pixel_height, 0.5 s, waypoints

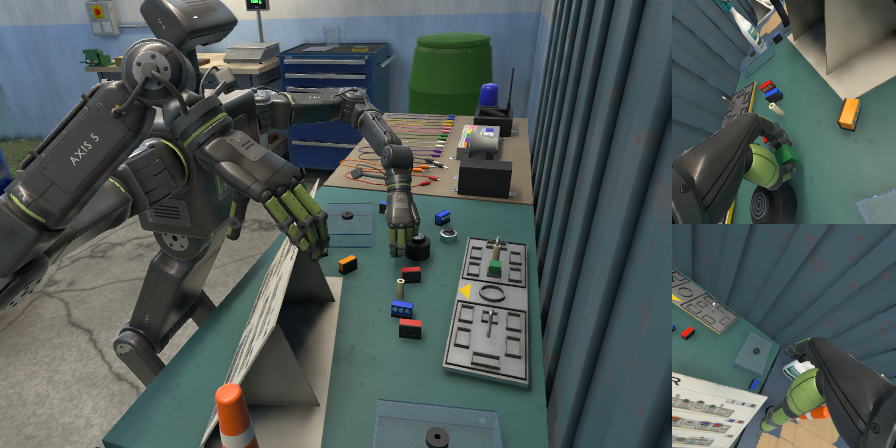R -89 283 496, 0 100 0, 95 0 -31, 96, tips 15 -12 123, 21 106 124, 4 106 125, -13 107 122, -28 104 102. L 116 610 986, 0 100 0, -1 0 100, 21, tips 15 -30 124, 23 -65 125, 6 -65 125, -10 -41 58, -21 -40 53. Base. Camera 660, -2 48 88, 100 5 0

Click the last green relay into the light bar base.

R275236377 L425255080501448501485t502481494i499511497m500509497r499497498l500500500 B500500500
